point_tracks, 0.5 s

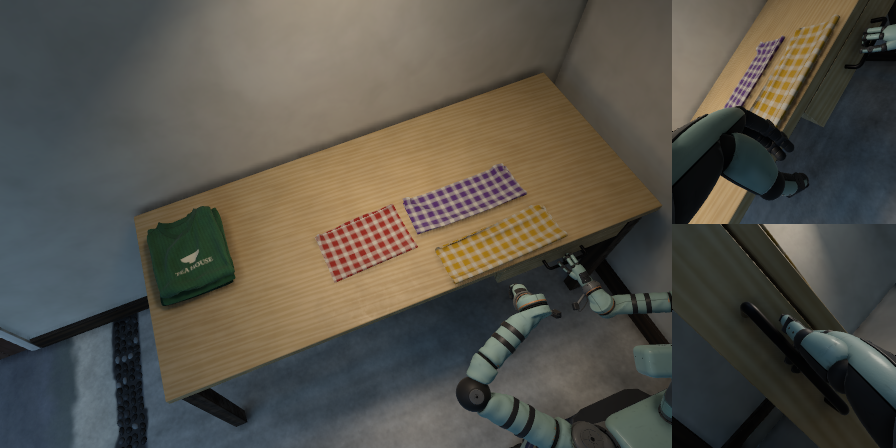R 869 155 1814, -21 -29 93, -30 -89 -34, 0, tips 54 81 67, 20 67 88, 4 71 93. L 572 249 1516, 9 55 83, 2 83 -56, 26, tips 13 -20 105, 17 -59 105, 3 -59 105. Base. Camera 2394, -9 -50 -86
0: (585.9, 276.1, 1.701)
1: (564.1, 266.1, 1.817)
2: (563.4, 261.5, 1.810)
3: (0.054, 0.081, 0.067)
4: (0.020, 0.067, 0.088)
5: (0.004, 0.071, 0.093)
10: (524.2, 284.4, 1.417)
11: (516.9, 308.1, 1.503)
12: (513.5, 294.6, 1.529)
13: (0.013, -0.020, 0.105)
14: (0.017, -0.059, 0.105)
15: (0.003, -0.059, 0.105)
base: (0.000, 0.000, 0.000)

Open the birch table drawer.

0: (585.7, 277.7, 1.707)
1: (563.9, 267.7, 1.823)
2: (563.2, 263.1, 1.816)
3: (0.054, 0.080, 0.067)
5: (0.004, 0.071, 0.094)
10: (524.2, 284.4, 1.417)
11: (516.9, 308.0, 1.503)
12: (513.5, 294.6, 1.529)
13: (0.013, -0.019, 0.105)
